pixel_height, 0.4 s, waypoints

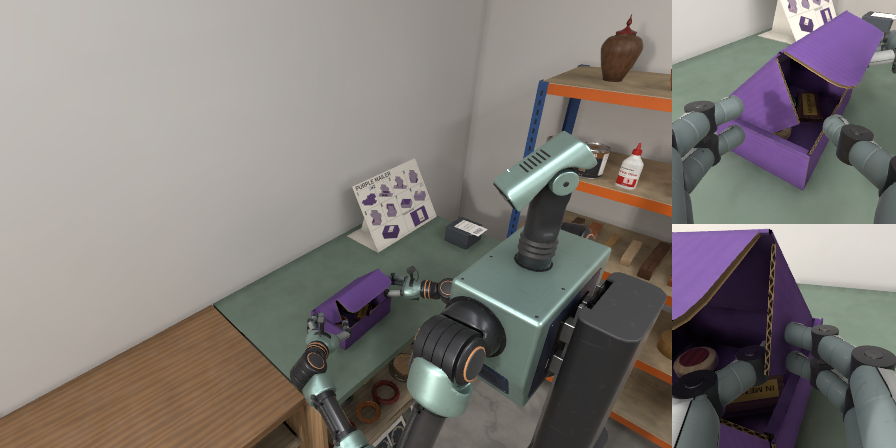R 114 903 1096, -91 16 38, 39 0 92, 0, tips 0 -8 145, 12 8 146, -12 8 146. L -44 860 881, 23 26 94, 97 4 -24, 56, tips 0 37 146, 12 -36 147, -12 -36 146. Base. Camera 1008, -2 51 86, 100 4 0

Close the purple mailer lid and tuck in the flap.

R379284103500499499500t500514494i500489496m500489495 L333300189487564505501t500501500i500499500m500500500 B500500500
